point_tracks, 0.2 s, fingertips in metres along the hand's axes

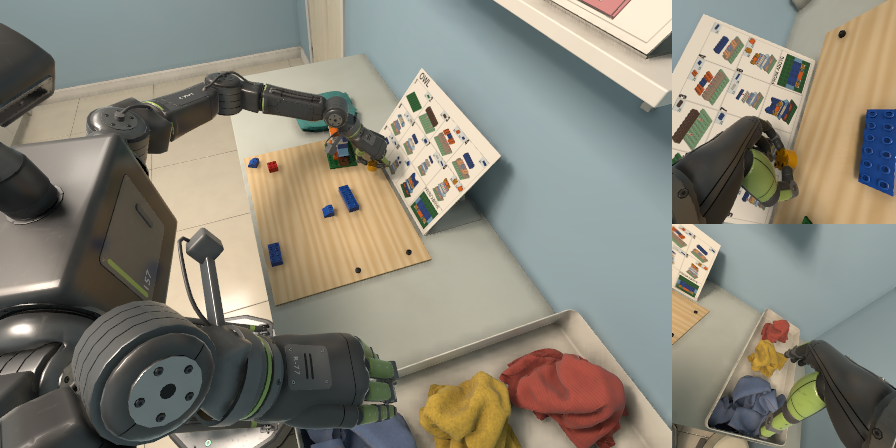R -8 174 377, 3 60 80, 99 -15 7, 96, tips 15 -12 123, 21 106 124, 4 106 125, -13 107 122, -28 104 102. L 115 -182 1062, 12 40 91, -93 -28 24, 15, tips 17 -25 107, 17 -67 108, 6 -44 65, -10 -41 58, -21 -40 53. Base. Camera 820, -3 -60 -80
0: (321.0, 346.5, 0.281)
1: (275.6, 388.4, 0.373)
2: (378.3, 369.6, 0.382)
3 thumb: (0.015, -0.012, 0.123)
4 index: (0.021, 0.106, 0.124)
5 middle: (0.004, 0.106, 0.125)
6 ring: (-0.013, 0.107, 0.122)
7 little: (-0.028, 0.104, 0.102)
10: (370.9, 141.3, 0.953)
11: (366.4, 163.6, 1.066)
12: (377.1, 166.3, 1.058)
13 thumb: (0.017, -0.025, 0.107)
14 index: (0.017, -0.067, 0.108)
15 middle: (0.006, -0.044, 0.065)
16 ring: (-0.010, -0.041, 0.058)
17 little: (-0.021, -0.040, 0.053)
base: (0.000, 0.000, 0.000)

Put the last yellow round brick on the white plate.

0: (320.0, 345.9, 0.281)
1: (274.9, 388.1, 0.373)
2: (377.7, 369.3, 0.381)
10: (356.2, 128.3, 0.930)
11: (356.6, 153.1, 1.041)
12: (362.6, 155.1, 1.035)
13 thumb: (0.017, -0.030, 0.105)
14 index: (0.018, -0.061, 0.106)
15 middle: (0.006, -0.045, 0.064)
16 ring: (-0.010, -0.041, 0.057)
